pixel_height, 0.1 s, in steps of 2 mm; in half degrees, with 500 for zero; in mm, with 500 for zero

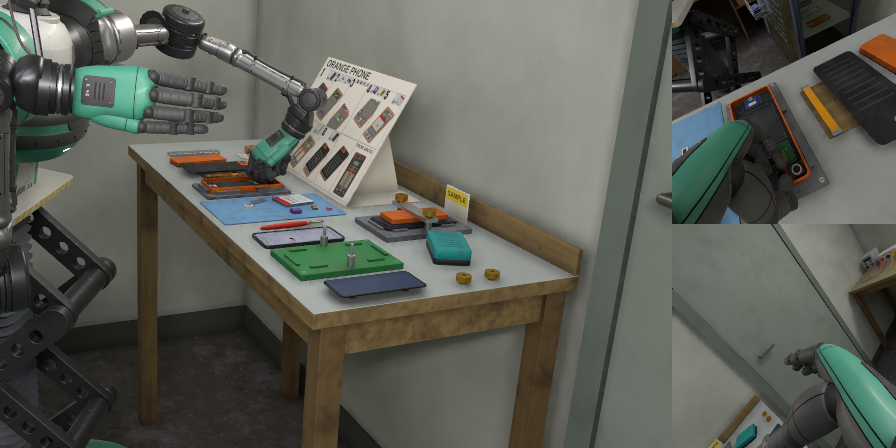R -180 187 1078, 60 20 78, 80 -9 -59, 96, tips 15 -12 123, 21 106 124, 4 106 125, -13 107 122, -28 104 102. L -120 519 1894, 4 94 35, 89 -19 42, 2, tips 17 -34 107, 18 -57 108, 7 -44 69, -10 -41 61, -21 -40 55. Camera 1354, 2 31 95, 100 -7 0

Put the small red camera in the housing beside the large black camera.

R182091584500500500500 L267180417500500500503t500501500i500497500m500500500r500500500l500501501
